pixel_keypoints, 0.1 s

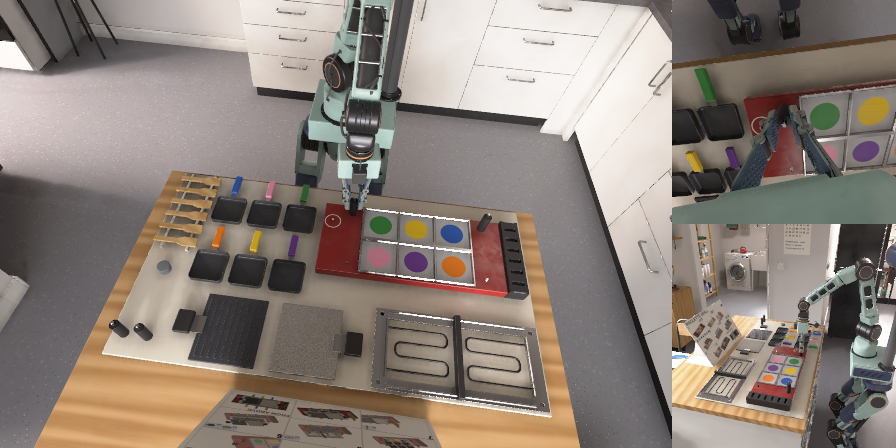R 47 -59 1022, -3 57 82, 100 0 4, 21. Base. Camera 892, 4 -57 -82

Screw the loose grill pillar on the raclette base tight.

R520420501510465501522466500 B500500500
